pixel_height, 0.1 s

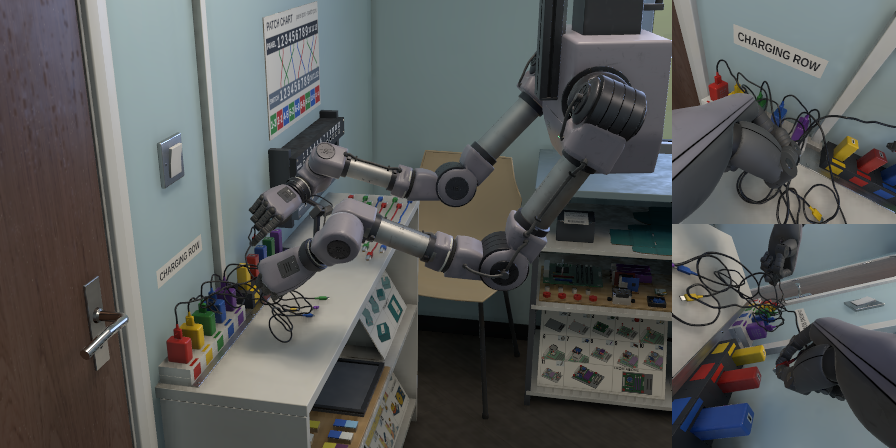R -199 652 1734, -70 70 -13, -15 -32 -94, 0, tips 19 54 120, 22 67 126, 5 35 76, -11 33 67, -26 33 61. L -149 666 1528, -23 66 71, 92 -9 38, 0, tips 31 -50 86, 20 -37 120, 5 -44 73, -11 -39 67, -27 -37 59. Base. Camera 785, -1 34 94, 100 3 0

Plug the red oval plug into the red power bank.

R256234141t504518489i498474490m500500500r500500500l500500500 L271272137500500500500t491505495i502478508m500499501r499500500l500500501 B500500500
